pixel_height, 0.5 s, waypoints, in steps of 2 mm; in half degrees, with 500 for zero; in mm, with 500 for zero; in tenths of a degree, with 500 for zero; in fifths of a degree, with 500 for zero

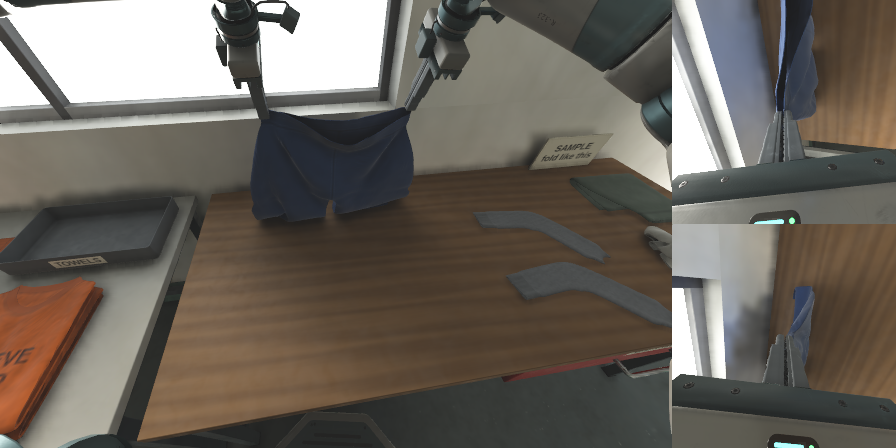R 183 233 627, -13 91 39, 13 41 -90, 2. L -166 232 576, -6 91 41, 14 41 -90, 3. Base. Head 2 46. Camera 1439, 0 72 69, 100 0 0

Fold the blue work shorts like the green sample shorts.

R415136575490499499498 L265147576490500499498 B500500500 E501500
